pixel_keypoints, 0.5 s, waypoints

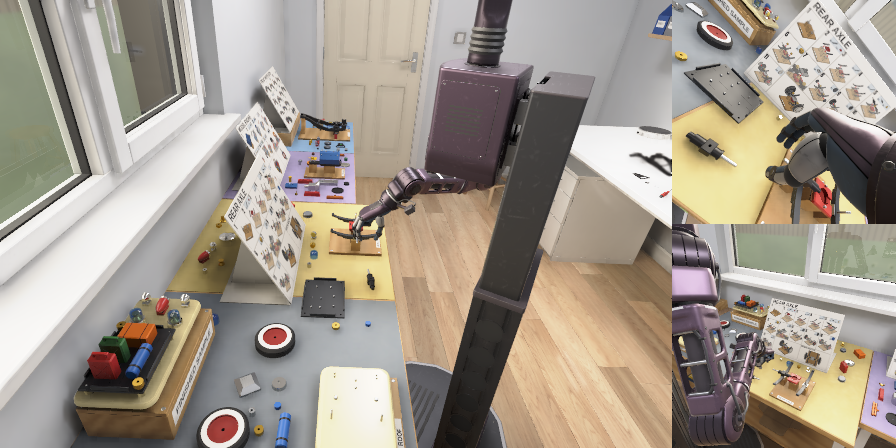R 94 38 1176, -7 86 51, -100 -4 -8, 33, tips 13 16 105, 20 62 105, 5 62 105, -8 34 55, -18 32 50. Base. Camera 734, 3 -86 -50

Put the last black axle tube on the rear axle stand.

R537512476545565477523565476i500500500m500500500r500500500l500500500 B500500500
